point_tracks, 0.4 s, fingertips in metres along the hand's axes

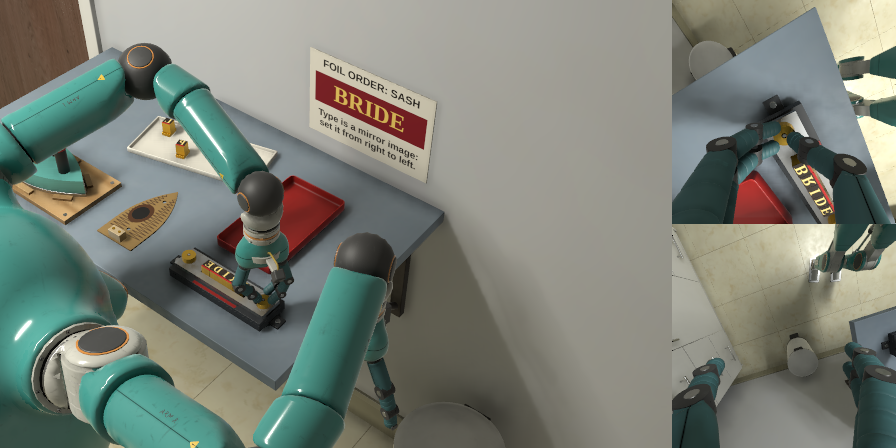R 28 217 1211, -3 73 68, -60 -56 57, 126, tips 0 -75 146, 12 74 147, -12 74 147. L -127 124 1546, -4 73 68, -93 23 -30, 6, tips 0 12 144, 12 -12 147, -12 -12 146. Base. Camera 1207, 3 -73 -68
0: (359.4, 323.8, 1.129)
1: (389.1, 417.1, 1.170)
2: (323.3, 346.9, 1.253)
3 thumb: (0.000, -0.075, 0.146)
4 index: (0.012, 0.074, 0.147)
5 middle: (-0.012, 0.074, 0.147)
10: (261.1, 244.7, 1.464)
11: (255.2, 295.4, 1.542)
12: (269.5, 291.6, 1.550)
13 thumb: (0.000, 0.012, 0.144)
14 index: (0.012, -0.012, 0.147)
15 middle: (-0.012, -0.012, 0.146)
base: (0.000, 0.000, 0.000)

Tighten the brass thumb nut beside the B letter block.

0: (359.9, 323.9, 1.129)
1: (389.5, 417.1, 1.170)
2: (323.6, 346.9, 1.253)
10: (260.7, 247.4, 1.468)
11: (255.7, 296.8, 1.547)
12: (267.0, 295.3, 1.551)
13 thumb: (0.000, -0.012, 0.130)
14 index: (0.012, 0.010, 0.136)
15 middle: (-0.012, 0.009, 0.136)
